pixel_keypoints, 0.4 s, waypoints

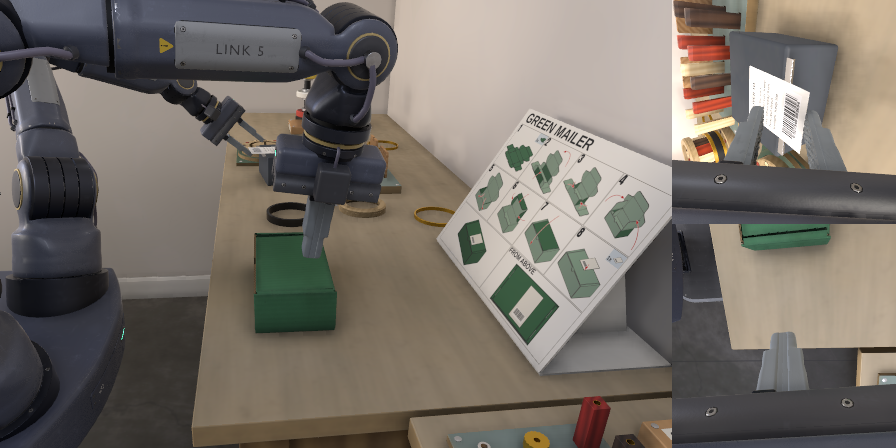R -27 24 624, -19 86 48, 97 10 21, 0. L -206 -198 1368, 70 53 47, -64 76 10, 35. Base. Camera 445, 4 -92 -39

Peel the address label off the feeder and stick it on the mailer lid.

R495385499465529499486531500 L378334499414384498420375500 B500500500
